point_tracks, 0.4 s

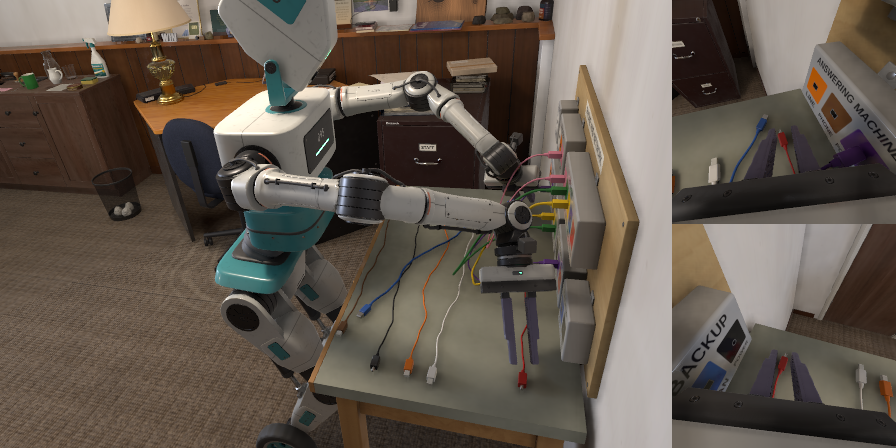R 341 243 907, 3 98 -18, -98 6 20, 25. L 524 -75 1385, 52 31 79, 82 5 -56, 28. Base. Camera 769, -11 -85 -52
0: (516.4, 289.9, 0.929)
1: (535.5, 356.2, 0.902)
2: (509.6, 356.5, 0.912)
10: (513.1, 179.7, 1.290)
11: (532.5, 196.3, 1.371)
12: (514.7, 195.9, 1.398)
base: (0.000, 0.000, 0.000)

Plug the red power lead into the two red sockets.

0: (515.0, 302.2, 0.944)
1: (533.7, 367.8, 0.918)
2: (508.3, 367.9, 0.927)
10: (512.3, 189.7, 1.305)
11: (531.5, 205.6, 1.387)
12: (513.8, 205.0, 1.414)
